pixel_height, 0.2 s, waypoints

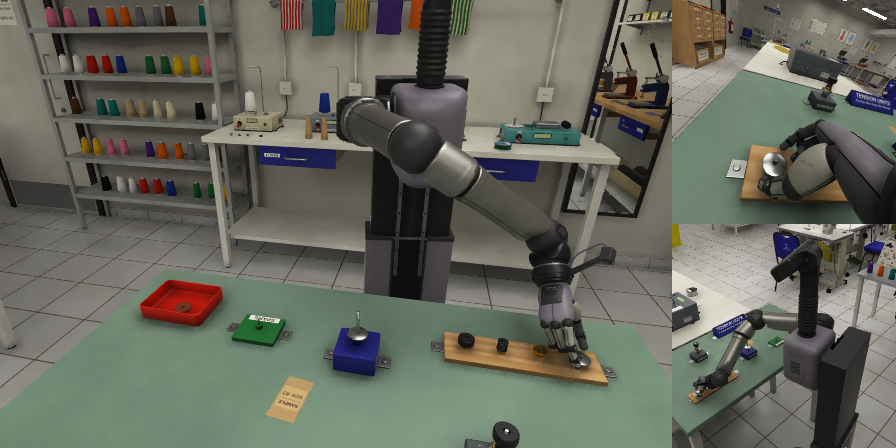R 398 470 521, 39 85 -35, -62 -3 -78, 28, tips 13 11 104, 13 67 106, 6 37 62, -8 34 55. Base. Camera 501, 0 42 91, 100 0 0

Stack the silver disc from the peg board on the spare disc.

R578354025500500500501t500500500i500500500m500500500r500500499 B500500500
